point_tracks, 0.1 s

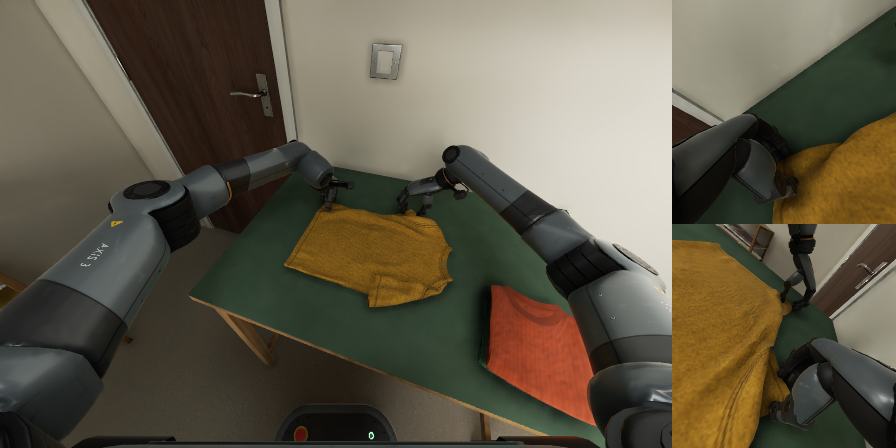R 254 -43 751, 0 70 72, -91 -30 30, 34, tips 17 22 123, 26 72 124, 6 72 125, -15 73 121. L -20 -74 782, 0 70 72, -13 71 -69, 30, tips 17 -23 123, 26 -70 124, 6 -70 124, -15 -71 121. Base. Head 0 46. Camera 526, 0 -70 -72
0: (420.6, 180.2, 0.665)
1: (419.0, 212.5, 0.743)
2: (402.8, 207.8, 0.759)
3: (0.017, 0.022, 0.123)
4: (0.026, 0.072, 0.124)
5: (0.006, 0.072, 0.125)
6: (-0.015, 0.073, 0.121)
10: (328.8, 172.3, 0.696)
11: (328.2, 206.6, 0.765)
12: (330.4, 197.3, 0.800)
13: (0.017, -0.023, 0.123)
14: (0.026, -0.070, 0.124)
15: (0.006, -0.070, 0.124)
16: (-0.015, -0.071, 0.121)
base: (0.000, 0.000, 0.000)
head: (0.001, 0.800)

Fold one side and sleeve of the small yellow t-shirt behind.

0: (419.7, 181.4, 0.670)
1: (418.2, 213.4, 0.748)
2: (402.1, 208.7, 0.764)
3: (0.016, 0.022, 0.123)
10: (328.8, 173.5, 0.699)
11: (328.2, 207.6, 0.767)
12: (330.3, 198.2, 0.802)
14: (0.026, -0.069, 0.124)
15: (0.006, -0.071, 0.124)
head: (-0.001, 0.799)
